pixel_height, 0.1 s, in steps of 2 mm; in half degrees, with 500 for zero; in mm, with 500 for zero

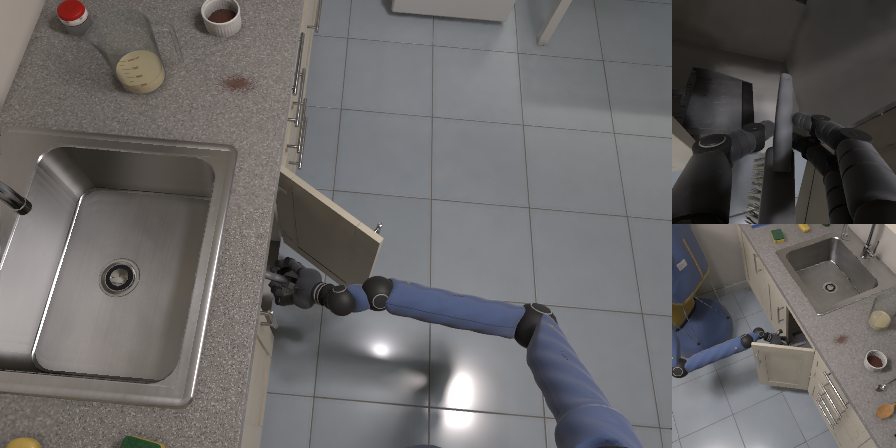R -124 1423 424, -69 60 41, 29 -28 91, 17, tips 0 -22 176, 15 20 177, -15 14 178. Camera 1859, 3 92 39, 100 -3 0

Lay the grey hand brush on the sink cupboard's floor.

R264275202500500500485t500520492i500487496m500481491
